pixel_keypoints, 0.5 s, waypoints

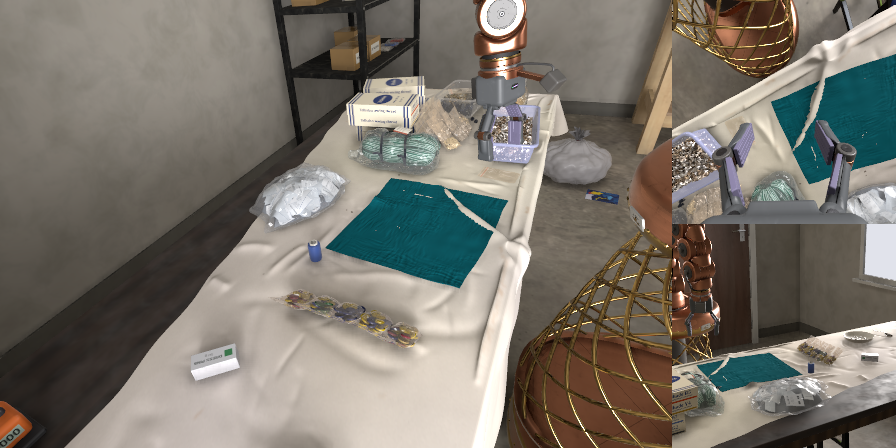R 300 -138 723, 21 86 47, -79 43 -44, 76. Camera 457, -10 -81 -57

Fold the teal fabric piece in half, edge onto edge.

R669375577670455564649464611
